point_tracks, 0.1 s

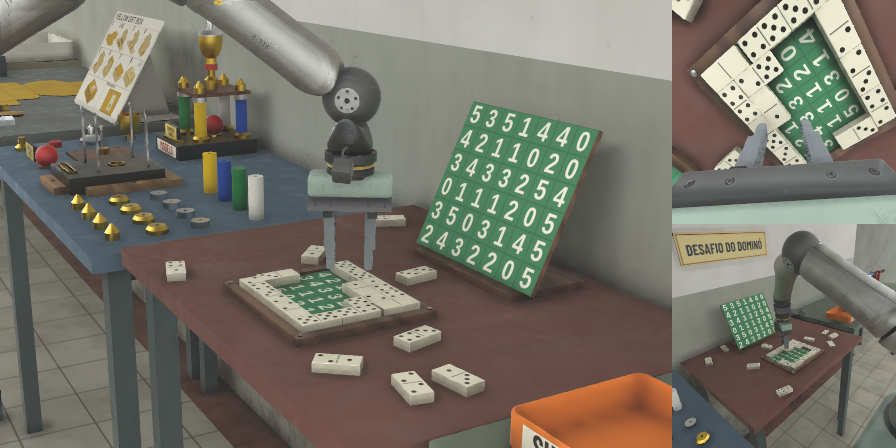R 19 48 1341, -1 96 28, -100 -2 4, 40. Base. Camera 475, 0 -96 -28
0: (349.6, 172.7, 1.308)
1: (370.6, 258.9, 1.340)
2: (326.7, 257.9, 1.343)
base: (0.000, 0.000, 0.000)

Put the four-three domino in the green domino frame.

0: (370.5, 183.2, 1.257)
1: (391.8, 274.3, 1.281)
2: (347.8, 269.8, 1.298)
